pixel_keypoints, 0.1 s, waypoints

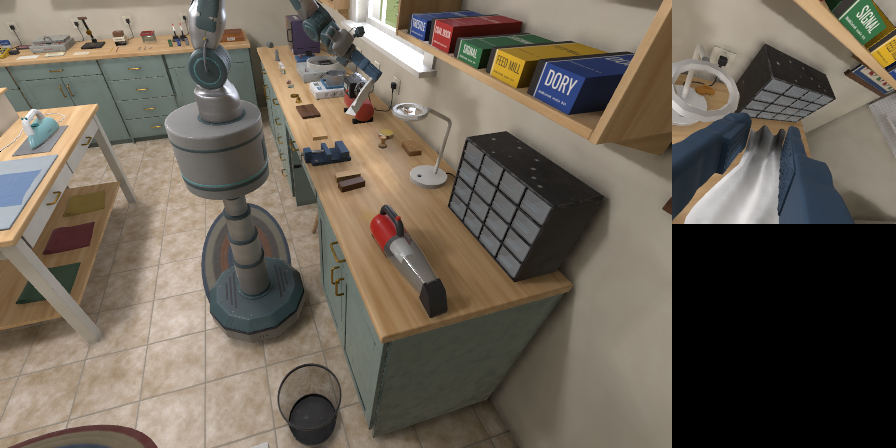R 132 -484 1092, 76 64 3, -18 26 -95, 33. Camera 1708, 0 -75 -66

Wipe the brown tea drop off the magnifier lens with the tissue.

R511240500540279496539275504
